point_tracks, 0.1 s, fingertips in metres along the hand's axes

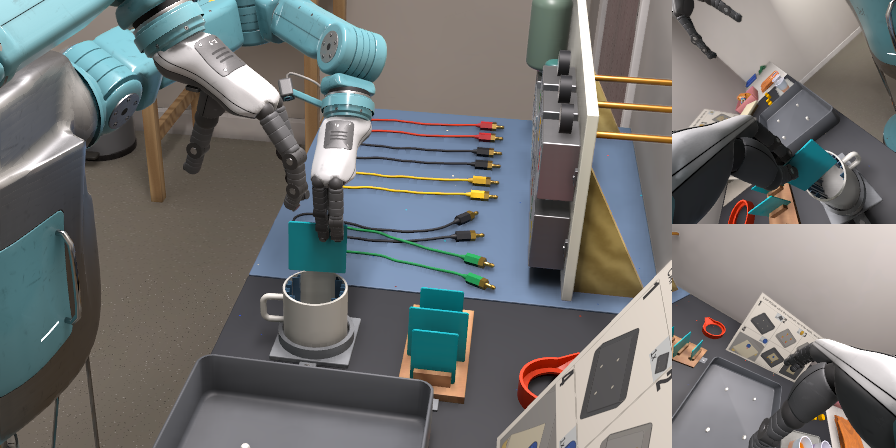R -86 -45 924, 0 87 50, 87 25 -42, 96, tips 15 -12 123, 21 106 124, 4 106 125. L -8 6 1227, -1 90 44, 10 -44 89, 0, tips 16 -39 124, 22 -51 126, 4 -51 126. Base. Camera 788, 0 -87 -50
0: (236.9, 53.5, 0.864)
1: (192.7, 161.5, 0.949)
2: (295.7, 189.7, 0.900)
3 thumb: (0.015, -0.012, 0.123)
4 index: (0.021, 0.106, 0.124)
5 middle: (0.004, 0.106, 0.125)
10: (329.5, 138.0, 1.174)
11: (329.7, 224.7, 1.236)
12: (328.0, 231.8, 1.218)
13 thumb: (0.016, -0.039, 0.124)
14 index: (0.022, -0.051, 0.126)
15 middle: (0.004, -0.051, 0.126)
base: (0.000, 0.000, 0.000)

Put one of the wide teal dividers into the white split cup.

0: (237.1, 53.6, 0.864)
1: (192.8, 161.7, 0.949)
2: (295.9, 189.8, 0.900)
10: (326.6, 140.5, 1.176)
11: (327.0, 227.3, 1.237)
12: (325.1, 234.3, 1.219)
13 thumb: (0.017, -0.054, 0.118)
14 index: (0.020, -0.040, 0.121)
15 middle: (0.005, -0.045, 0.122)
